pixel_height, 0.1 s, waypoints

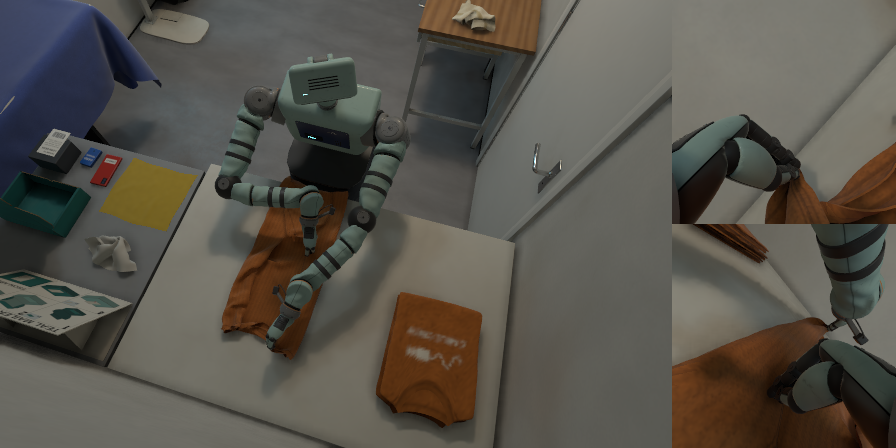R -76 1301 490, -1 98 -19, -9 -19 -98, 0, tips 10 40 102, 17 35 103, 2 40 105. L -191 1255 164, -26 83 -50, 37 56 74, 0, tips 12 -34 104, 18 -40 105, 5 -36 103. Base. Camera 1315, 1 91 42, 100 -1 0

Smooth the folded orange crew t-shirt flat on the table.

R311251013499501501501t506518491i498488493m502492496 L269347050494514504501t504477489i498516492m499505496 B501500500
